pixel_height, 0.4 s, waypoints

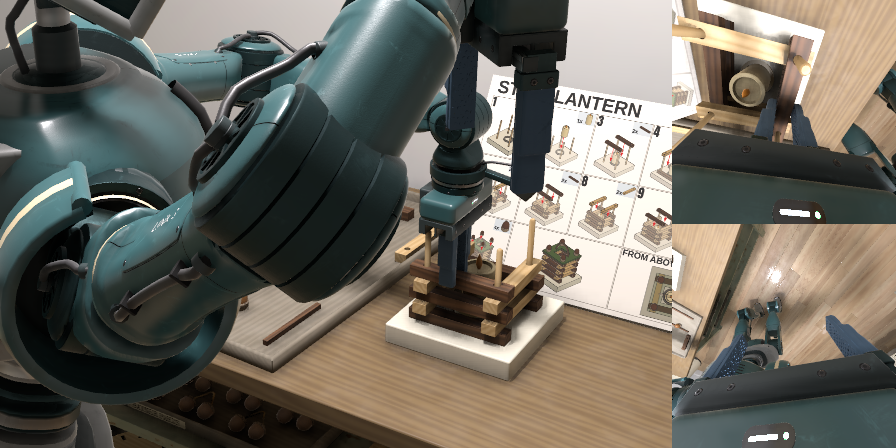R 107 293 728, 0 100 0, 26 0 -96, 110. L 145 688 1264, 0 100 0, -54 0 -84, 22. Base. Camera 799, 0 44 90, 100 1 0

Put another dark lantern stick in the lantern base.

R491140506 L452265119500500500512 B500500500
